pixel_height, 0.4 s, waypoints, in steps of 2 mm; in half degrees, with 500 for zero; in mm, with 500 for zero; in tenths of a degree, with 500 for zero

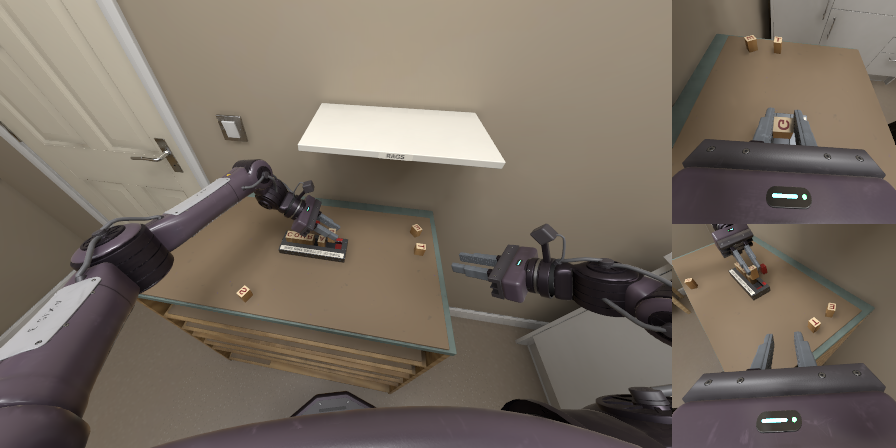R 285 433 278, -58 57 58, 71 0 71, 29. L -6 507 434, 80 59 -13, -16 0 -99, 27. Base. Camera 1480, 0 74 68, 100 0 0

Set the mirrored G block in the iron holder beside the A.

R461262523500501500500 L332234478500500500496 B500499500
